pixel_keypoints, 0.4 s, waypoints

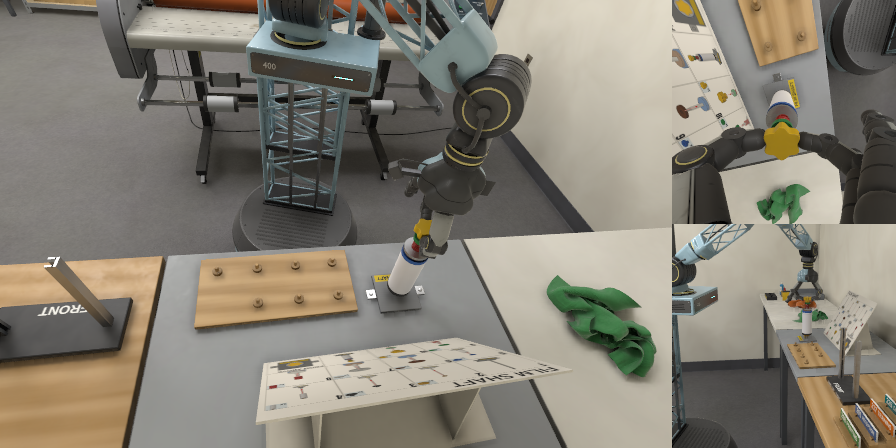R 169 15 637, -11 64 76, 15 -74 65, 35, tips 0 -33 158, 30 106 171, 0 25 160, -30 102 173. Base. Camera 701, 11 -65 -75

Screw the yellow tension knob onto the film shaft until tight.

R611442498580517512595505485t500509496i500491505m500484494r500492503 B500500500
